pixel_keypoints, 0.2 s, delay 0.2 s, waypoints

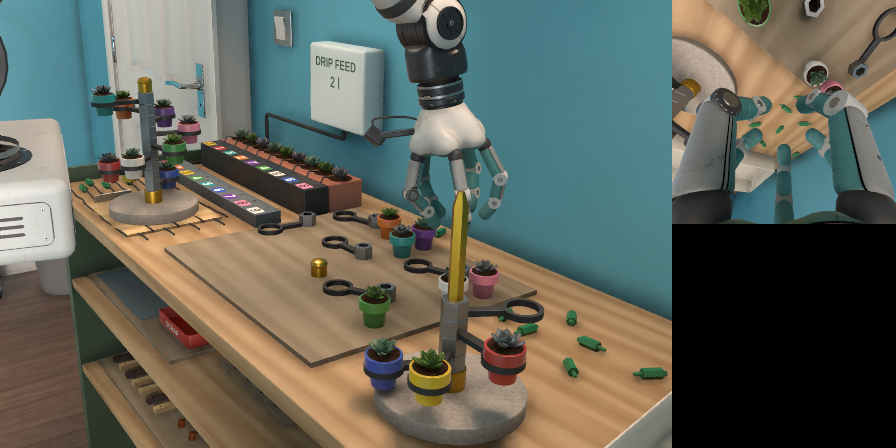R 166 -17 1047, 18 93 31, 92 -27 27, 54, tips 0 -35 146, 33 -11 147, 21 28 147, -21 28 146, -34 -11 147. Camera 504, 0 -94 -33

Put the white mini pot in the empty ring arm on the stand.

R614418570599544570635523579t500499500i500500500m500500500r500500500l500500500
